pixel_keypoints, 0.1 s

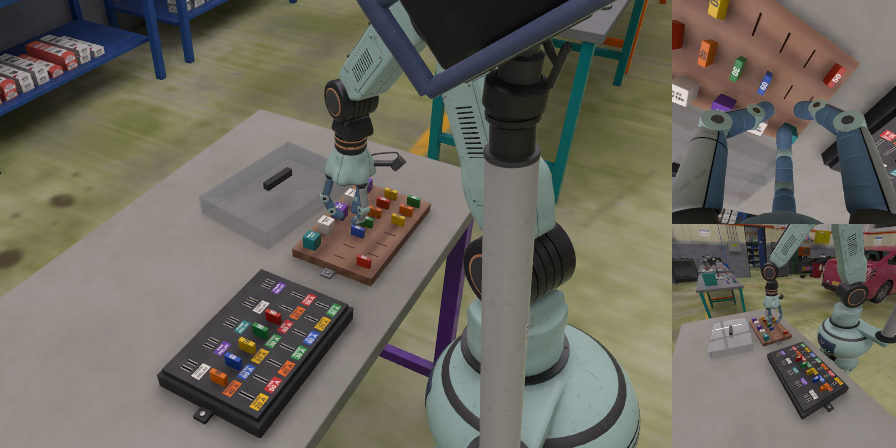R 28 -22 1333, 0 80 61, -51 52 -69, 24, tips 0 -20 147, 17 10 147, -17 10 146. Base. Camera 904, 0 -79 -62

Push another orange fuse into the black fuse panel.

R527388530530457527522471530i500500499m501499500 B500500500
